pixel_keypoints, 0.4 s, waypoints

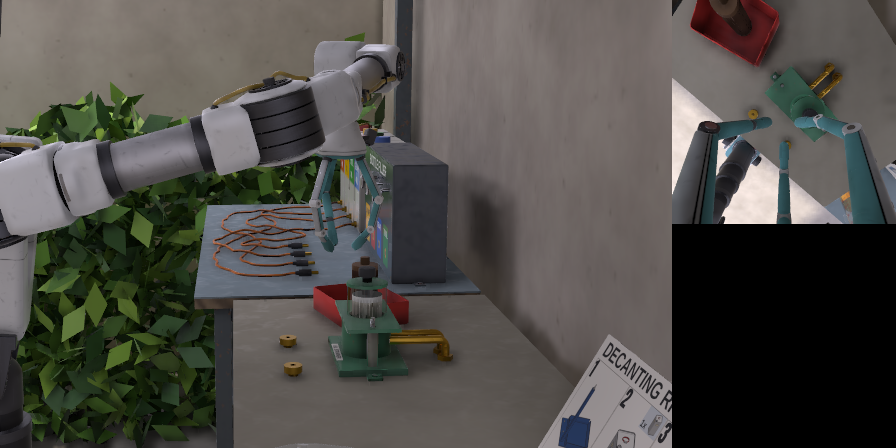R 7 32 1684, 0 98 18, 37 17 -91, 39, tips 0 -27 198, 22 13 198, -22 13 198. Camera 1377, 0 -98 -18

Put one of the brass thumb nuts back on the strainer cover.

R455464527452562528459574524t500499502i503502501m497501501
